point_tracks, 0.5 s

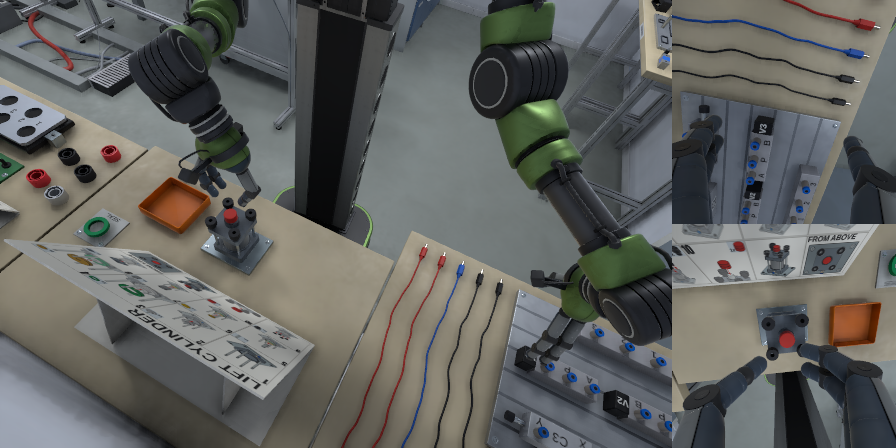R -195 -57 653, -16 54 83, -88 -45 13, 36, tips 0 -27 146, 12 26 146, -12 26 146. L 373 169 645, -11 56 82, 35 -75 55, 126, tips 0 75 145, 12 -74 147, -12 -74 147. Base. Camera 726, 10 -56 -82
0: (221.6, 144.9, 0.554)
1: (241.6, 198.6, 0.650)
2: (215.9, 185.2, 0.657)
3: (0.000, -0.027, 0.146)
4: (0.012, 0.026, 0.146)
5: (-0.012, 0.026, 0.146)
10: (586.1, 289.3, 0.547)
11: (541.9, 282.0, 0.686)
12: (539.2, 354.7, 0.605)
13: (0.000, 0.075, 0.145)
14: (0.012, -0.074, 0.147)
15: (-0.012, -0.074, 0.147)
base: (0.000, 0.000, 0.000)

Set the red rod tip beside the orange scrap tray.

0: (222.1, 152.9, 0.568)
1: (241.7, 204.4, 0.664)
2: (216.4, 191.1, 0.671)
3: (0.000, -0.027, 0.145)
10: (586.0, 289.2, 0.547)
11: (541.8, 281.9, 0.686)
12: (539.1, 354.6, 0.605)
